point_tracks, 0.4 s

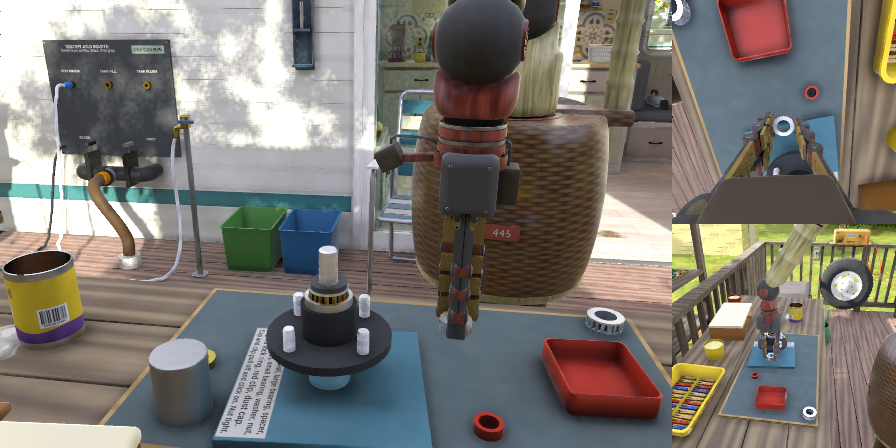R 132 94 586, 0 94 34, -23 33 -91, 32. Camera 400, -1 -94 -34
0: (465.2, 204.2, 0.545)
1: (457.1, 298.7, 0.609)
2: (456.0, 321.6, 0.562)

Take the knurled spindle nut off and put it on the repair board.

0: (470.6, 261.7, 0.566)
1: (467.6, 351.1, 0.623)
2: (457.1, 370.1, 0.588)
